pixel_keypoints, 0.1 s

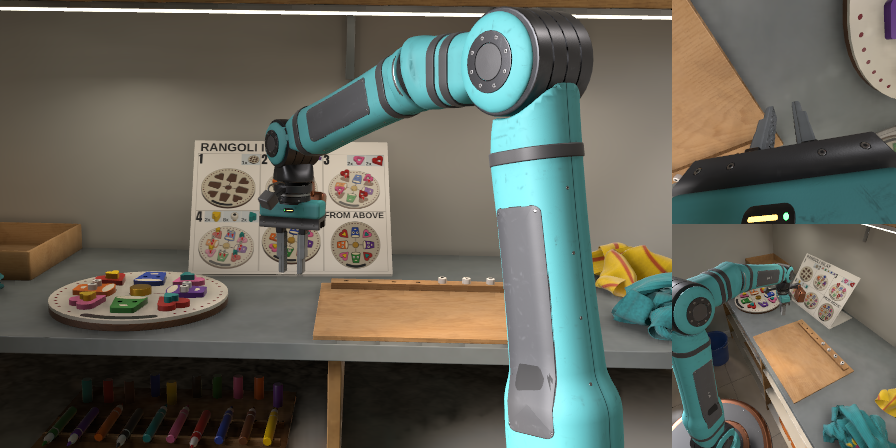R -80 76 1373, -2 98 19, -97 -7 23, 23. Camera 404, 2 -98 -19

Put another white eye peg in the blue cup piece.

R505463514516559515493557514
